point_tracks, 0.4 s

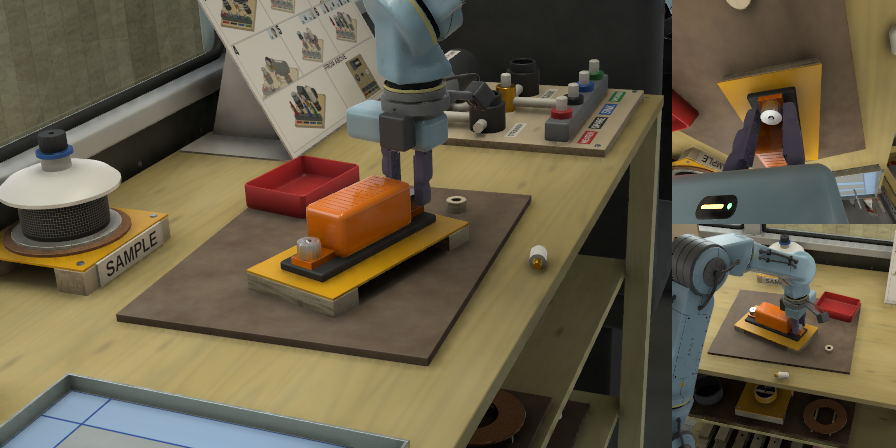R 86 -34 1143, 6 92 39, 77 20 -60, 27. Camera 1331, -6 -92 -38
0: (413.6, 80.0, 1.097)
1: (399.1, 186.6, 1.157)
2: (435.4, 194.8, 1.129)

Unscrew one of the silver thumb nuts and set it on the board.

0: (408.7, 80.9, 1.095)
1: (403.7, 186.2, 1.158)
2: (420.6, 197.5, 1.125)
